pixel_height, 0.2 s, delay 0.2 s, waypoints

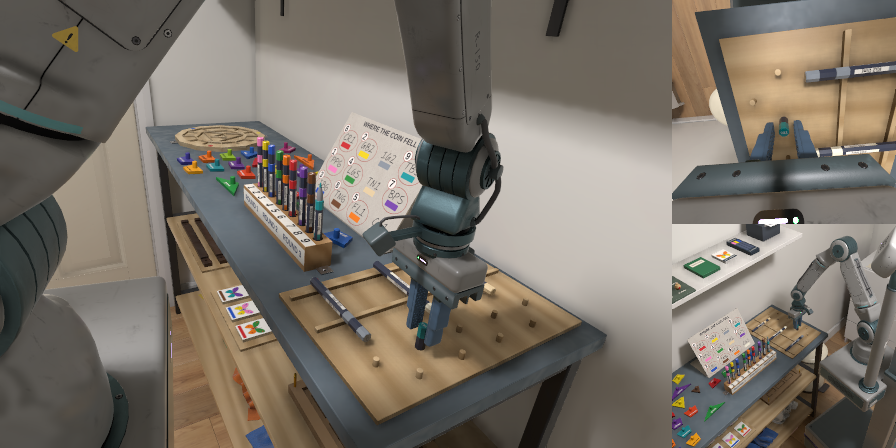R 137 350 439, 0 100 1, -50 -1 87, 26. Base. Camera 391, 3 43 90, 100 -7 0

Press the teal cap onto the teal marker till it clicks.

R422330035499501500500 B500500500
